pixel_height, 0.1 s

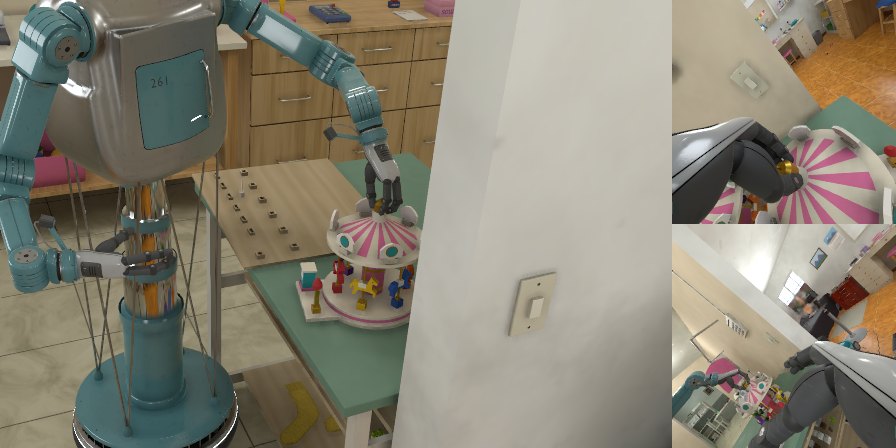R -308 841 1348, 66 -6 75, 76 2 -66, 96, tips 15 -12 123, 21 106 124, 4 106 125. L 154 836 1548, 1 100 0, -58 0 82, 18, tips 19 -30 124, 21 -62 125, 4 -63 125. Base. Camera 1084, 4 50 87, 100 -7 0

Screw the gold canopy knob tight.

R147242242t499500500i501501500m500500500 L379206246500508500485t492481493i499514495m501507497 B500500500
